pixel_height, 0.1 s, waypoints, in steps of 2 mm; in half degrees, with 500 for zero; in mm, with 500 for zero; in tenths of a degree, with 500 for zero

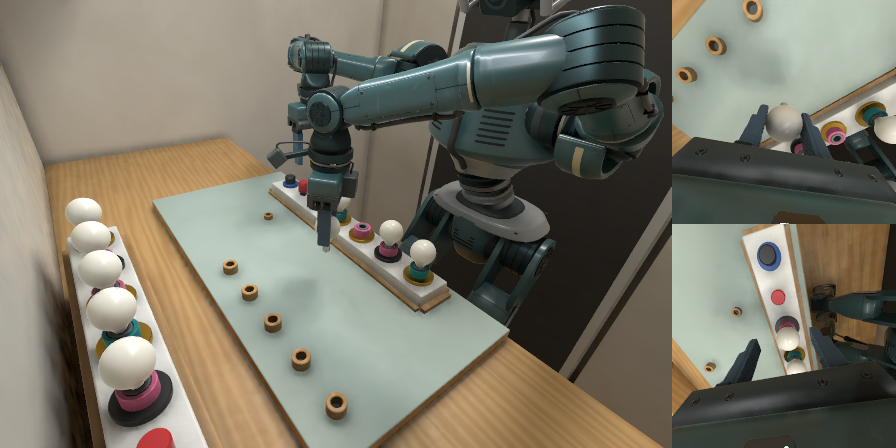R -37 295 784, 0 100 0, 81 0 59, 70. L 2 333 521, 0 100 0, 18 0 98, 44. Base. Camera 1287, 3 52 85, 100 -5 0

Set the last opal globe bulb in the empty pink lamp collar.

R313155496500499500500 L334223478500490500497 B500500500
